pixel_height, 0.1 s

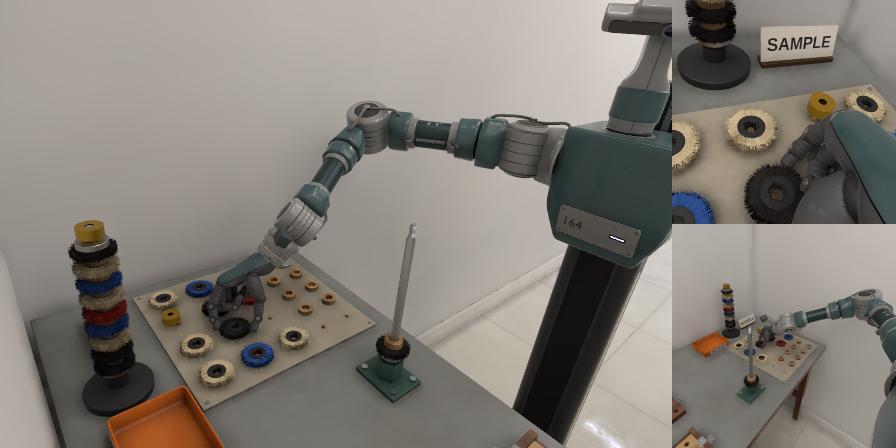R -148 518 635, 1 91 -42, -100 1 0, 34, tips 15 13 124, 15 80 125, 6 44 72, -10 40 64, -21 39 57. Base. Camera 535, 3 43 90, 100 -8 0

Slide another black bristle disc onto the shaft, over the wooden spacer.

R235311046500501500485t500509499i500493499m500500497r500500497l501500498 B500500500
